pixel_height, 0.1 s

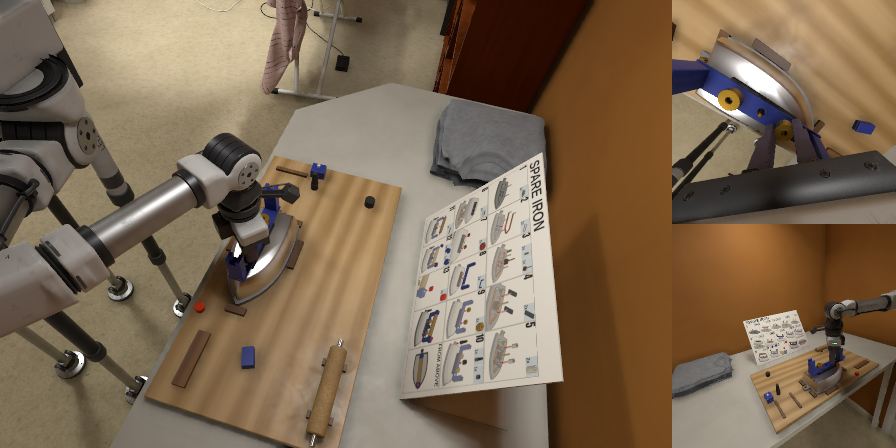R -117 638 408, 0 100 0, 52 0 -85, 24. Base. Camera 752, 6 80 60, 100 -7 0

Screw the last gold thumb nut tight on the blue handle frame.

R247248114500500500515 B500500500
